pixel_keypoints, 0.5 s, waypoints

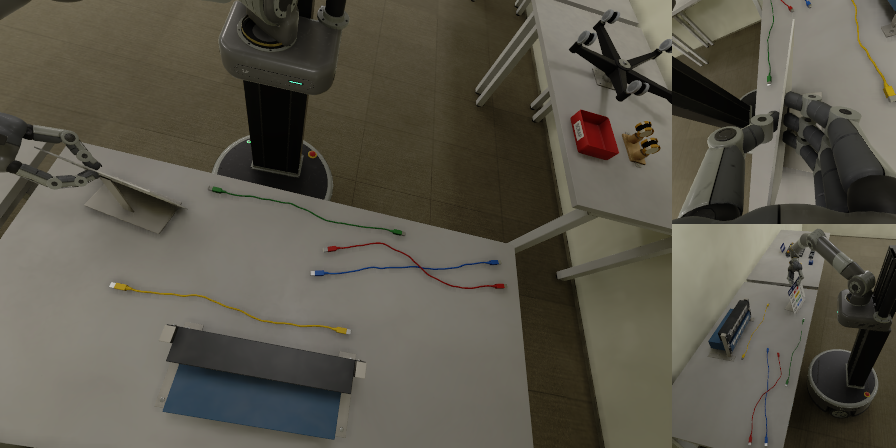R -551 -121 666, 65 25 72, -28 96 -8, 0, tips 0 -13 175, 30 8 176, 0 8 177, -30 8 177. Base. Camera 820, 18 -40 -90

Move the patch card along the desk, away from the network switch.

R176384507255413507251425507t500512494i500494499m500494498r500494498 B500500500
